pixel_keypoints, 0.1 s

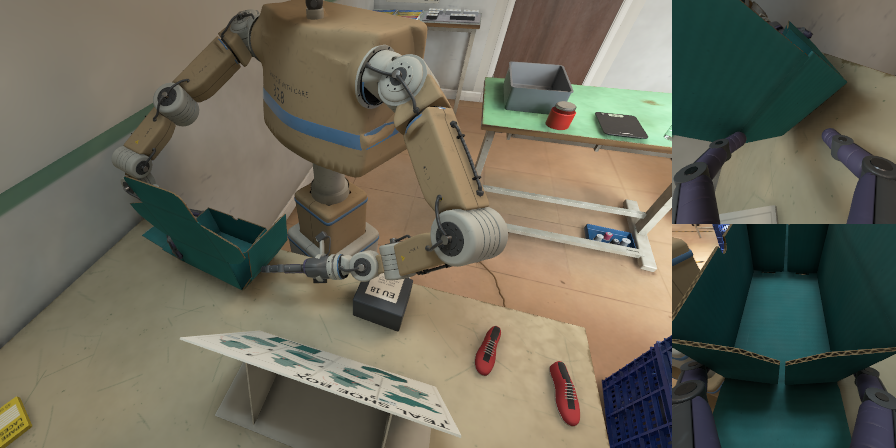R -407 42 960, 71 69 10, -51 62 -60, 126, tips 0 -81 142, 0 77 144. L -147 116 814, -92 10 38, 39 15 91, 81, tips 0 49 146, 0 -49 146. Base. Camera 735, -3 -71 -70

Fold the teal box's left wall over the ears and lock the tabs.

R333479500381499498346543503t500512505i500483506 L466559464442565482418541517t500499500i500502500 B500500500
